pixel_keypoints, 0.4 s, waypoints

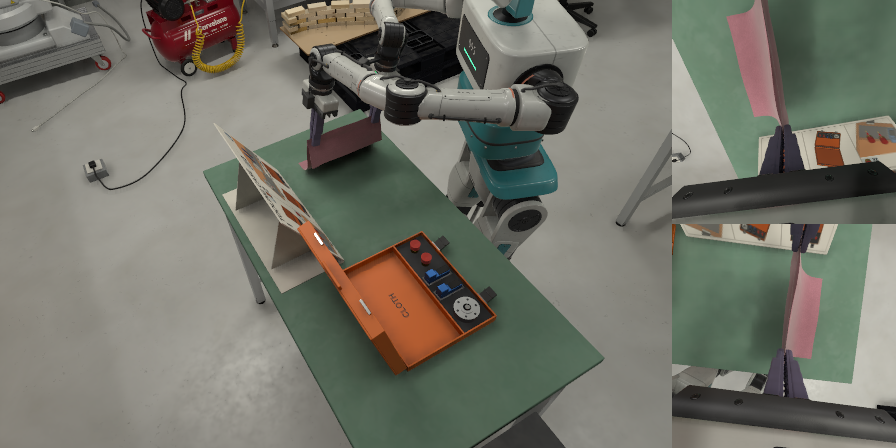R 116 -323 1468, -13 70 71, -47 -67 58, 3. L -62 -244 1414, -13 70 71, 47 67 -57, 3. Base. Camera 1087, -5 -63 -77

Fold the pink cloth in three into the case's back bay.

R545253452540315453534306457 L481290443480353444475344449 B499500500
